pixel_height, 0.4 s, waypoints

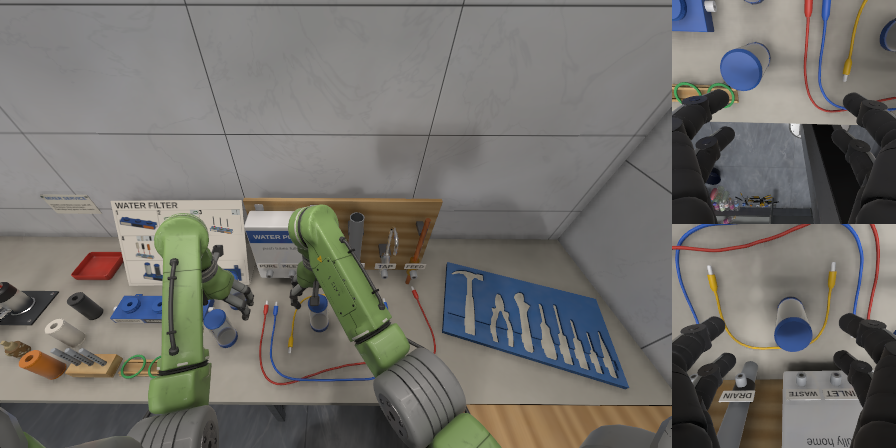R -38 613 352, 1 100 -1, -100 1 0, 96, tips 18 -57 147, 18 54 147, -18 54 147, -18 -54 147. L -268 603 319, -1 100 0, 100 1 -1, 96, tips 18 57 147, 18 -54 147, -18 -54 147, -18 54 147. Base. Camera 829, 0 71 71, 100 0 0

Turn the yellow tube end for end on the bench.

R317296164501500501481t500511500i500490500m500490500r500510500 L234311193500500500474t500488500i500518500m500518500r500482500 B500500500
